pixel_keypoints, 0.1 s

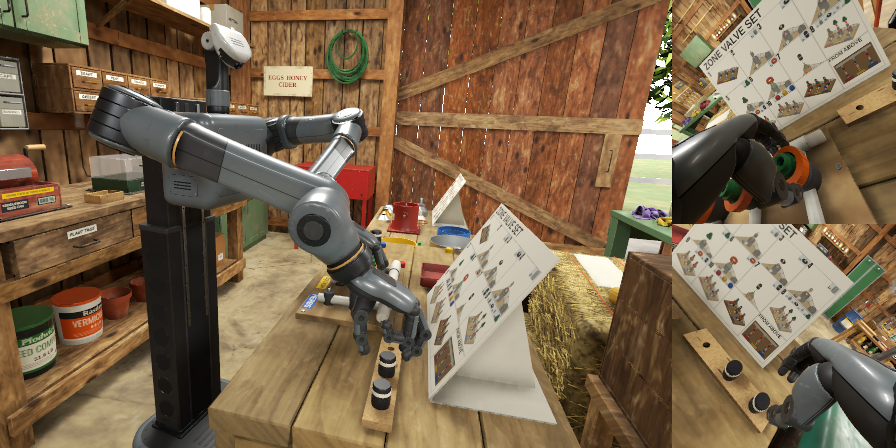R 74 182 578, -4 97 25, 100 4 4, 45, tips 16 16 124, 26 77 125, 6 77 125, -13 40 67. L 58 121 895, -3 97 26, -100 -4 1, 51, tips 17 -12 124, 27 -80 125, 6 -80 124, -14 -42 56. Base. Camera 431, 4 -97 -25

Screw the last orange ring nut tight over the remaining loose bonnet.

R554568500528679500568681500t500500500i500500500m500500500r500500500 L526505501511578501536580501t501484498i500507499m500509498r500500500 B500500500
